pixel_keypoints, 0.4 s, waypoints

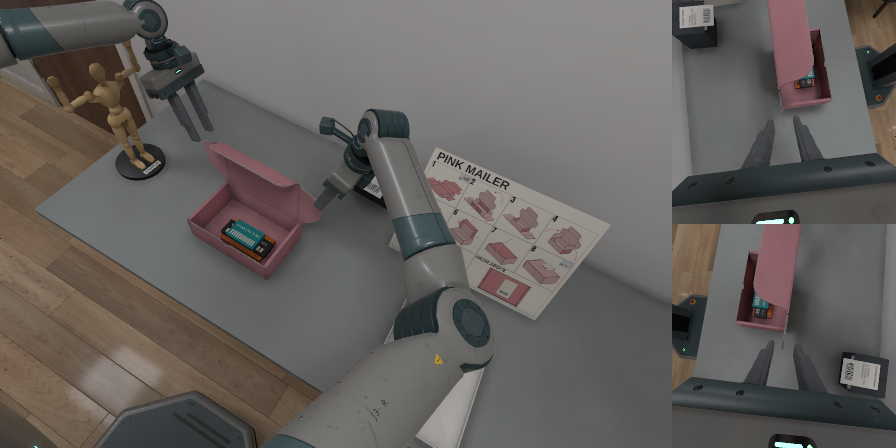R -25 -60 862, -40 37 84, 50 -68 54, 36. L -328 -226 933, 18 69 70, -50 68 -54, 35. Base. Camera 918, 10 -54 -84

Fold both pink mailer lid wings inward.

R502435553478477555485462541 L353317540369388544379376531
